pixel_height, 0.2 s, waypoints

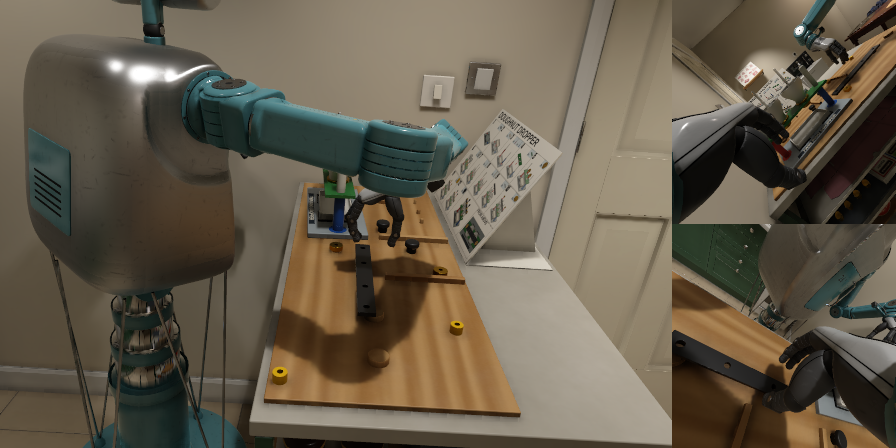R 103 436 925, 0 100 -4, -97 1 25, 52, tips 15 13 124, 21 80 125, 4 80 126. L -181 391 1314, 41 91 -11, -88 42 23, 54, tips 15 -12 125, 21 -81 126, 4 -82 125. Base. Camera 532, 3 41 91, 100 -7 0

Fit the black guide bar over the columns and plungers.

R367246082500482501501t500501499i500500500m500500499 L255149142500500500501t500500500i500500500m500500500 B500500500
